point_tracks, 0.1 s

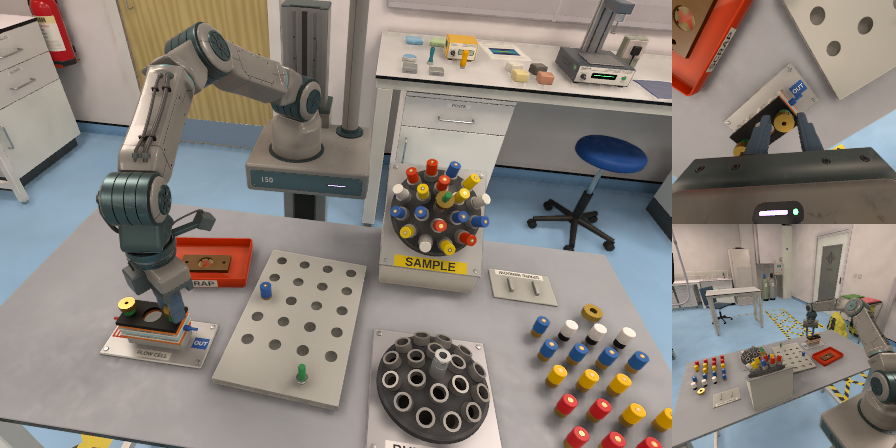R -276 139 674, -5 77 63, 74 46 -50, 34. Camera 653, 5 -77 -63
0: (153.3, 254.5, 0.598)
1: (161.8, 297.5, 0.687)
2: (178.9, 315.4, 0.661)

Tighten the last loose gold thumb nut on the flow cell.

0: (153.3, 254.6, 0.598)
1: (167.5, 297.9, 0.688)
2: (173.0, 315.1, 0.661)
